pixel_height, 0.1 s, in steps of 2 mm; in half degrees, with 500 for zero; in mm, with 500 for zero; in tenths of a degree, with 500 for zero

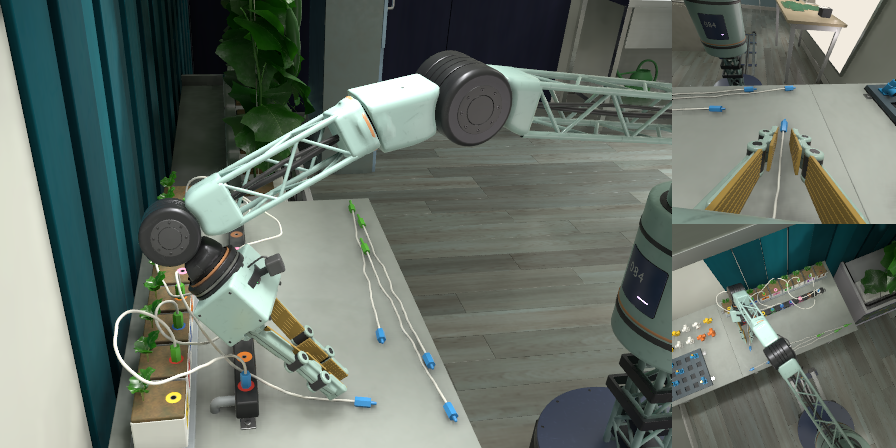R 17 708 772, 69 72 -6, -9 0 -100, 24. Base. Camera 1583, 2 49 87, 100 -4 0

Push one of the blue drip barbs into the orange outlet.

R338378436500500500500 B500500500
